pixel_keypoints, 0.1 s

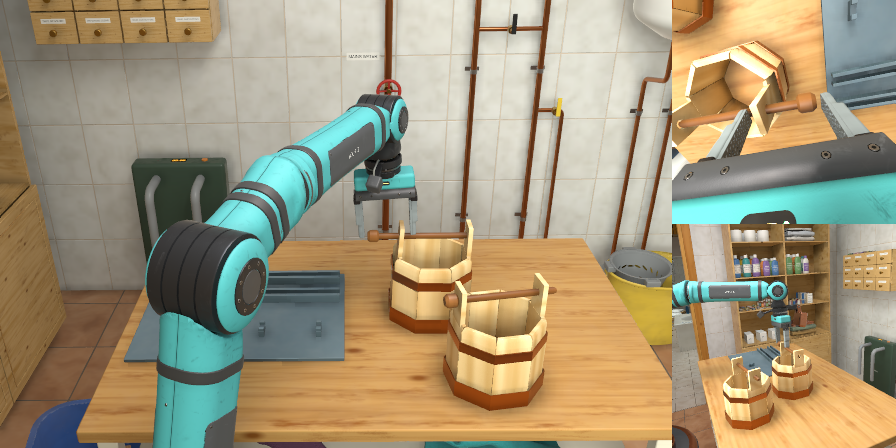R 99 10 1377, 9 89 45, -100 7 5, 88. Camera 829, -2 -89 -46

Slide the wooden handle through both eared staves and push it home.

R547421499571504500530508499
